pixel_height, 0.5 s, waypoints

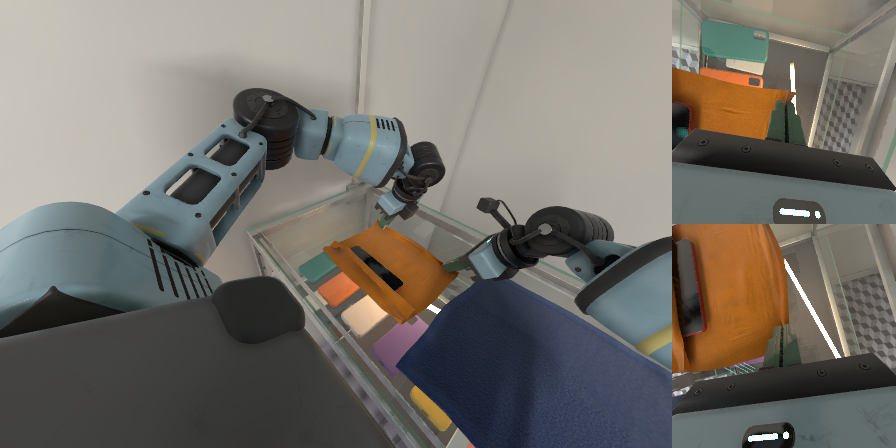R 256 369 343, -33 82 47, 81 -1 59, 2. L 135 370 501, -21 93 30, 80 -1 60, 2. Base. Camera 386, 0 60 80, 100 0 0

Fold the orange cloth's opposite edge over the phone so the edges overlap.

R447255067501500501499 L375215056493500508499 B499500500
